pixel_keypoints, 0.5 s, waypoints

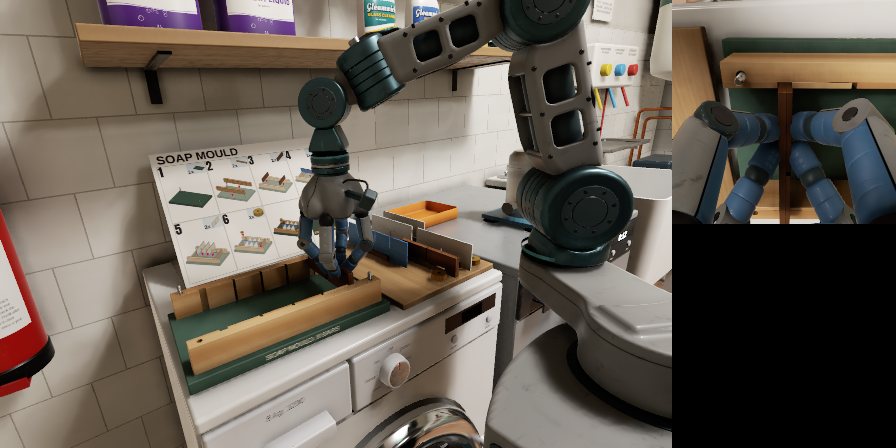R 2 70 597, 6 94 32, -97 -2 24, 12, tips 0 -14 155, 17 0 156, 0 17 156, -14 0 156. Base. Camera 327, -7 -95 -30

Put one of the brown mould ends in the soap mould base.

R497476510506576512495576507t500517490i472501482m501472482r527501482 B500500500
